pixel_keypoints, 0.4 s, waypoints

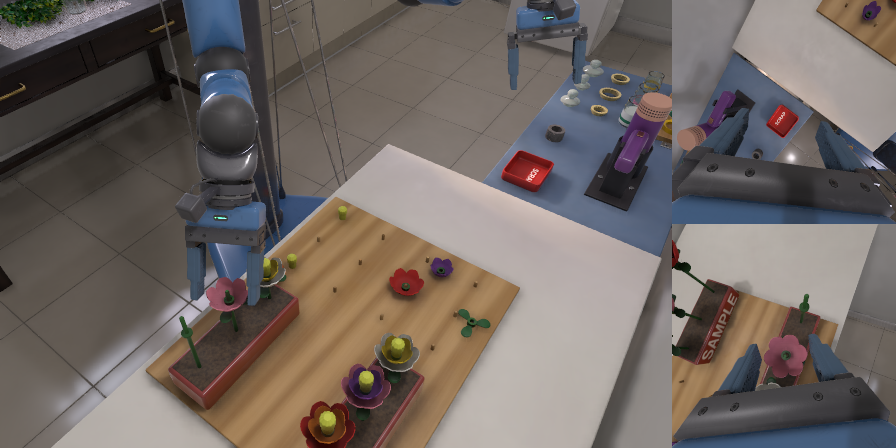R -150 91 690, -6 97 23, -99 -8 7, 67. L 373 -260 907, 17 85 50, -96 2 29, 94. Base. Camera 711, 0 -71 -71

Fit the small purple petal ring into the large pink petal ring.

R393452483423588483360579484 L708176500 B500500500
